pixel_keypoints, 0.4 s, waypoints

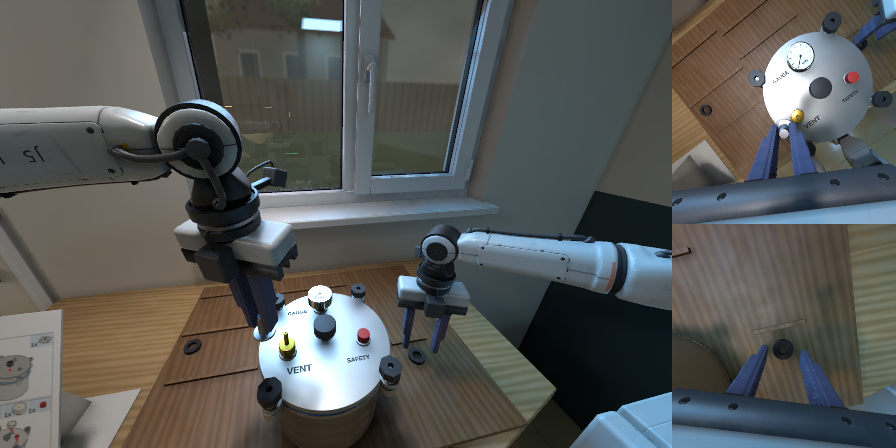R 193 274 515, 0 91 40, 98 8 -16, 52. L -112 143 339, 3 85 53, 96 13 -26, 17. Base. Camera 515, 0 -91 -41

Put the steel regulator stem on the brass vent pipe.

R591616499566672500599679500 L431553422451648454436648423 B500500500
